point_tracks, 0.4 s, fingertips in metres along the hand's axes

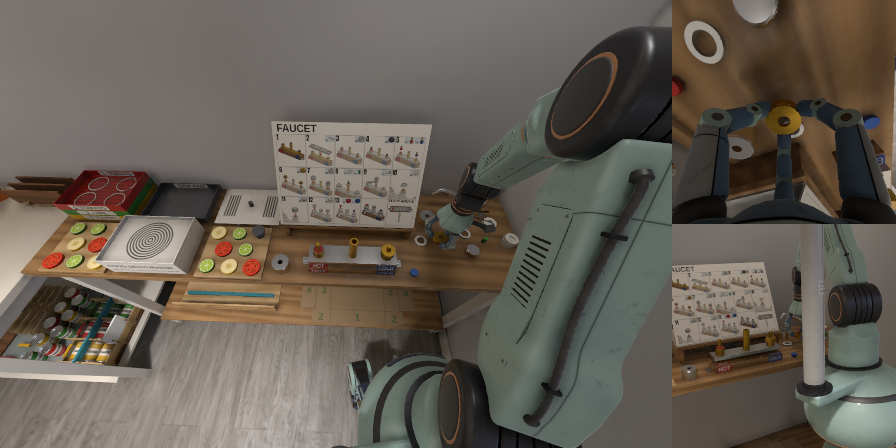R 336 42 747, 0 57 82, -86 42 -29, 35, tips 0 -25 146, 22 12 146, -23 13 146. Base. Camera 689, 0 -56 -83
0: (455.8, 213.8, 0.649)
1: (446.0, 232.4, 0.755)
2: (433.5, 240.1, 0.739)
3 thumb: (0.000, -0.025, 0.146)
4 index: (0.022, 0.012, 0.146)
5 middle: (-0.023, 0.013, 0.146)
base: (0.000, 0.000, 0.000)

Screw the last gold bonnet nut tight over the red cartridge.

0: (450.6, 214.2, 0.574)
1: (437.2, 235.1, 0.681)
2: (429.5, 243.3, 0.665)
3 thumb: (0.000, -0.010, 0.140)
4 index: (0.002, 0.001, 0.136)
5 middle: (-0.004, 0.002, 0.137)
